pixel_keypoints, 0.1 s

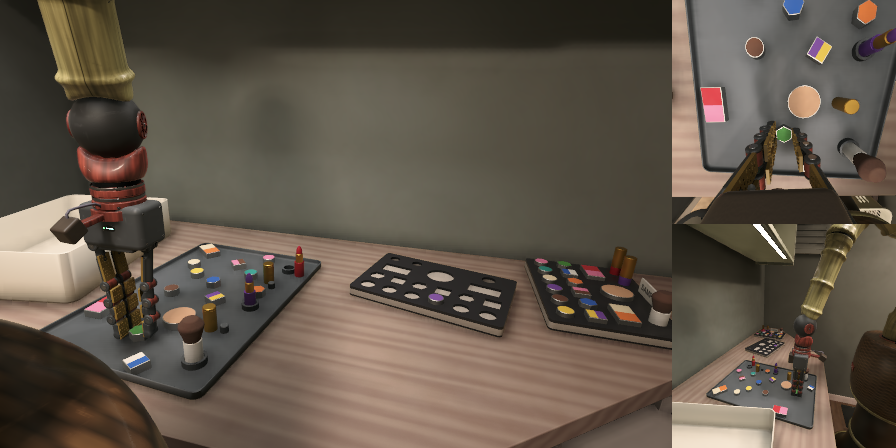R -288 140 578, -2 95 31, 97 9 -20, 24. Base. Camera 350, 2 -95 -31

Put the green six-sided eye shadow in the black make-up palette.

R291524497292637496313642499 B500500500
